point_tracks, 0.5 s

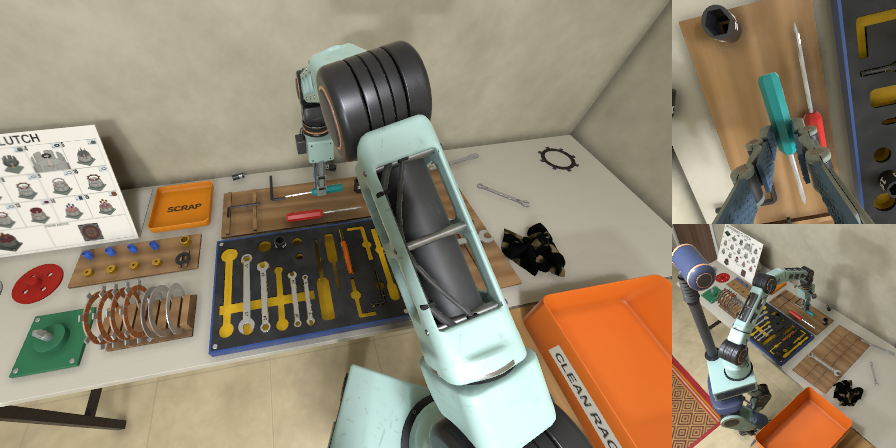R -44 -108 816, 0 60 80, 23 78 -59, 20. Base. Camera 679, 0 -61 -80
0: (317.1, 149.5, 0.720)
1: (317.8, 179.2, 0.828)
2: (320.6, 189.3, 0.804)
base: (0.000, 0.000, 0.000)

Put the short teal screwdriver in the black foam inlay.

0: (320.8, 164.7, 0.675)
1: (318.2, 196.8, 0.777)
2: (327.0, 202.7, 0.764)
